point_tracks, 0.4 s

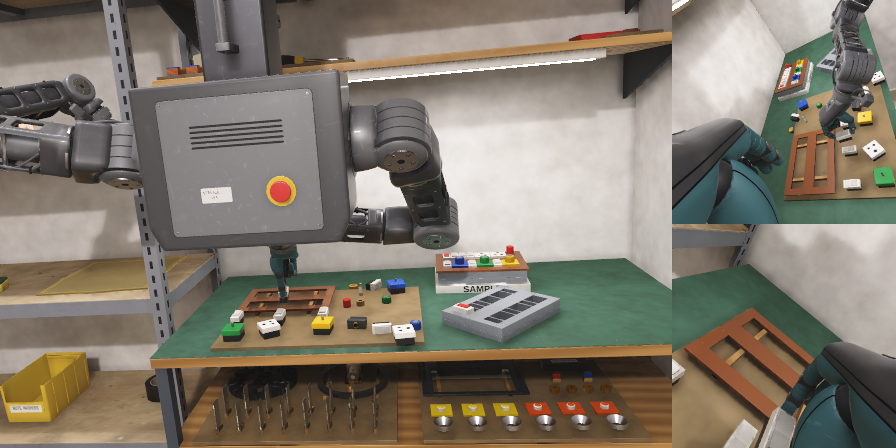R -132 163 1390, 8 97 21, -1 -21 98, 26, tips 15 17 124, 15 72 125, 7 44 65, -10 41 57. L -477 -117 1316, 8 97 22, -91 16 -38, 96, tips 15 12 123, 21 -106 124, 4 -106 125, -13 -107 122. Base. Camera 538, -8 -97 -21
0: (277.6, 241.7, 1.365)
1: (281.8, 290.8, 1.368)
2: (283.2, 284.9, 1.413)
3: (0.015, 0.017, 0.124)
4: (0.015, 0.072, 0.125)
5: (0.007, 0.044, 0.065)
6: (-0.010, 0.041, 0.057)
10: (126.8, 123.1, 1.289)
11: (108.8, 177.1, 1.294)
12: (159.9, 171.1, 1.337)
13: (0.015, 0.012, 0.123)
14: (0.021, -0.106, 0.124)
15: (0.004, -0.106, 0.125)
16: (-0.013, -0.107, 0.122)
base: (0.000, 0.000, 0.000)

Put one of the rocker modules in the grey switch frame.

0: (319.1, 238.2, 1.349)
1: (324.6, 286.7, 1.359)
2: (322.7, 283.0, 1.389)
3: (0.017, 0.041, 0.119)
4: (0.018, 0.050, 0.119)
5: (0.007, 0.045, 0.063)
6: (-0.010, 0.043, 0.056)
10: (126.9, 123.1, 1.289)
11: (108.8, 177.1, 1.294)
12: (159.9, 171.2, 1.337)
